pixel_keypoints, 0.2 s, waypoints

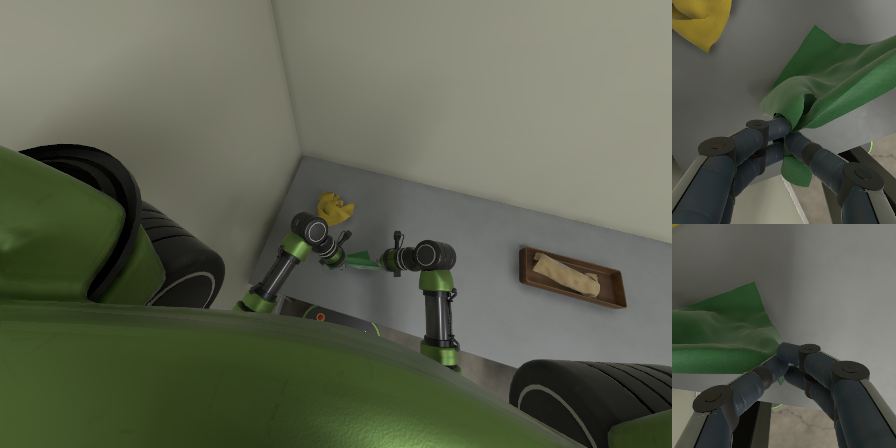R 177 131 808, 5 24 97, 100 0 -5, 0, tips 0 -5 146, 12 3 146, -12 6 147. L -8 115 824, 5 25 97, 69 69 -21, 0, tips 0 9 145, 12 -4 147, -12 -4 146. Base. Head 18 66. Camera 1804, 0 -41 -91

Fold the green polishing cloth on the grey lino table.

R572556452559559461568559460t500509496i500495498m500491496 L505529454508543460504536460t500491496i500508497m500506497 B500501500
